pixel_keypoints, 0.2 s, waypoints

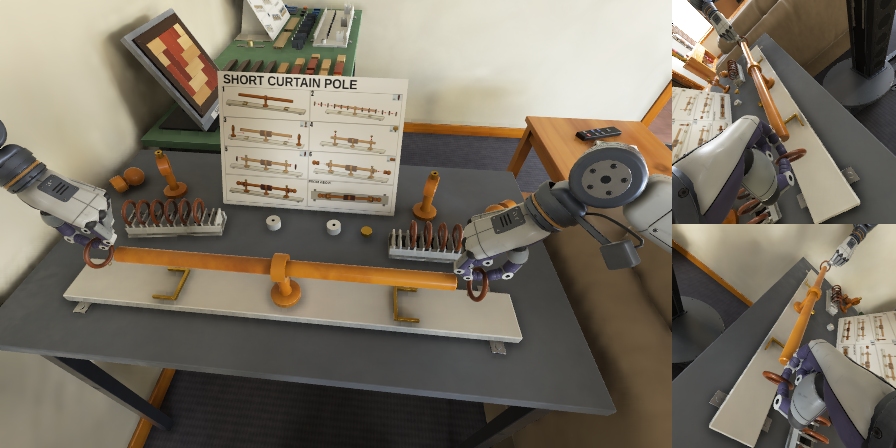R 234 88 529, 11 69 71, -99 0 14, 0, tips 17 36 106, 19 54 108, 7 45 63, -10 42 56, -22 41 51. L -419 39 575, -11 68 73, -99 -15 -1, 0, tips 17 -35 106, 19 -53 108, 7 -45 63, -10 -42 56, -22 -42 51. Base. Camera 559, 0 -69 -72

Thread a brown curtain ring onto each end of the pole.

R648502500640578500624577501t500505498i501494497m500499500r500500500l501499501 L237457498263531498277534498t501494498i501505497m500500500r500501501l500500500 B500500500
